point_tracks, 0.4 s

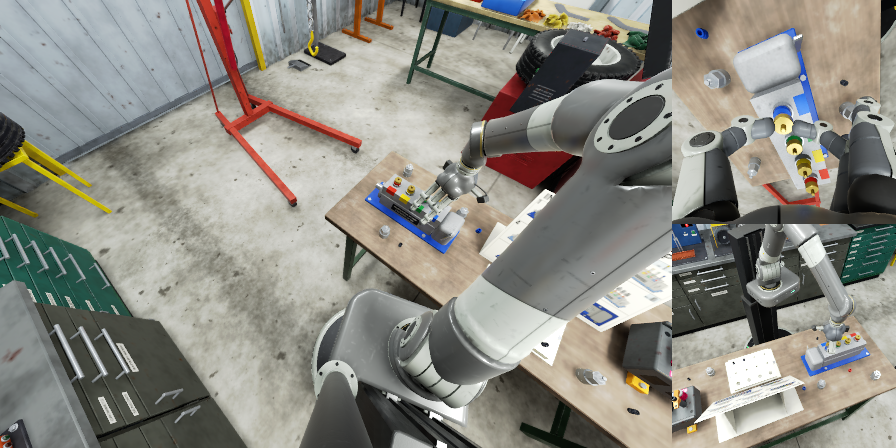R 373 -71 790, 1 49 87, -90 38 -21, 20, tips 0 -23 158, 30 102 174, 0 20 159, -30 98 175. Base. Camera 820, 0 -49 -87
0: (456.5, 180.5, 0.686)
1: (445.3, 200.7, 0.794)
2: (436.1, 204.9, 0.786)
3: (0.000, -0.023, 0.158)
4: (0.030, 0.102, 0.174)
5: (0.000, 0.020, 0.159)
6: (-0.030, 0.098, 0.175)
base: (0.000, 0.000, 0.000)

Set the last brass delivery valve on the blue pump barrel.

0: (456.5, 181.1, 0.687)
1: (443.6, 201.8, 0.795)
2: (437.8, 204.4, 0.789)
3: (0.000, -0.018, 0.156)
4: (0.030, 0.109, 0.169)
5: (0.000, 0.011, 0.155)
